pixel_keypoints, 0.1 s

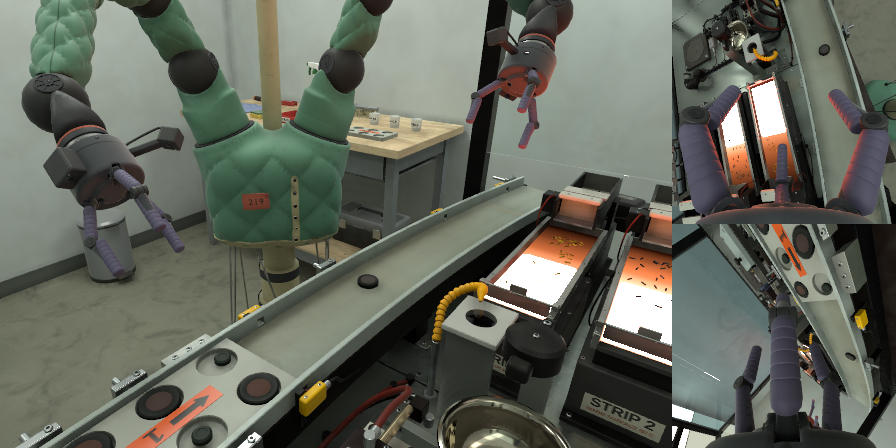R -216 26 512, 61 75 -25, -44 59 68, 75. L 276 -159 723, -42 87 -24, -83 -27 49, 101. Camera 369, 1 -91 -41

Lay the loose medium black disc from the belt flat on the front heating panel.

R267421500 L673295508623369488672393535
